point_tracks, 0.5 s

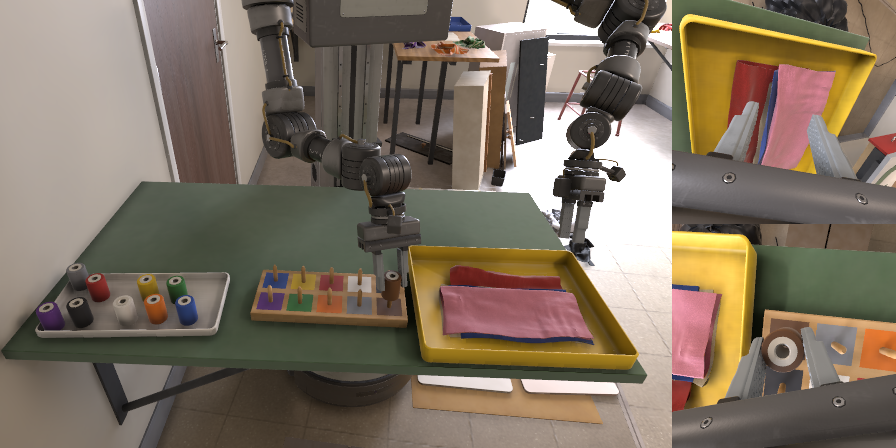R 108 112 869, 8 97 21, -96 13 -23, 35. L 486 22 927, -9 99 13, -3 13 -99, 50. Base. Camera 664, 1 -83 -55
0: (387.0, 220.5, 0.843)
1: (403.8, 278.6, 0.875)
2: (377.4, 283.3, 0.862)
10: (579.7, 175.4, 0.911)
11: (578.9, 236.4, 0.892)
12: (562.4, 231.2, 0.962)
base: (0.000, 0.000, 0.000)

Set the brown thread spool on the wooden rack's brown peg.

0: (386.2, 226.2, 0.850)
1: (402.4, 283.7, 0.882)
2: (377.2, 288.2, 0.870)
10: (579.6, 175.5, 0.911)
11: (578.8, 236.4, 0.892)
12: (562.4, 231.2, 0.961)
